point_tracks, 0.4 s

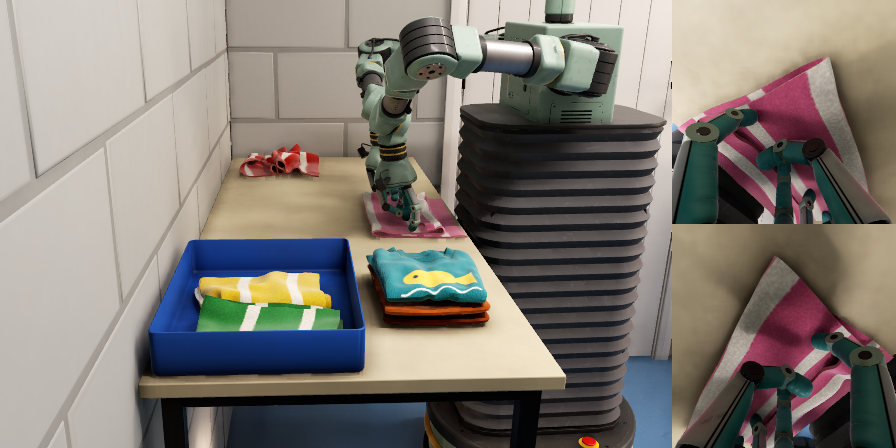R 131 -57 1726, 12 94 32, 99 -14 5, 56, tips 0 22 114, 37 21 147, -37 21 146. L 145 -6 1569, 12 94 32, -99 14 -5, 55, tips 0 -21 117, 37 -21 147, -37 -22 147. Base. Camera 506, 1 -95 -31
0: (382.9, 153.8, 1.687)
1: (372.5, 202.3, 1.724)
2: (402.2, 198.2, 1.728)
3: (0.000, 0.022, 0.114)
4: (0.037, 0.021, 0.147)
5: (-0.037, 0.021, 0.146)
10: (393.8, 169.6, 1.530)
11: (382.3, 222.7, 1.567)
12: (414.8, 218.0, 1.571)
13: (0.000, -0.021, 0.117)
14: (0.037, -0.021, 0.147)
15: (-0.037, -0.022, 0.147)
base: (0.000, 0.000, 0.000)

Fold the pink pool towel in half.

0: (394.8, 153.8, 1.690)
1: (384.2, 202.3, 1.727)
2: (413.8, 198.1, 1.731)
3: (0.000, 0.022, 0.116)
4: (0.038, 0.022, 0.147)
5: (-0.037, 0.022, 0.147)
10: (406.6, 169.5, 1.533)
11: (394.8, 222.5, 1.570)
12: (427.3, 217.8, 1.573)
13: (0.000, -0.022, 0.115)
14: (0.038, -0.022, 0.147)
15: (-0.038, -0.022, 0.147)
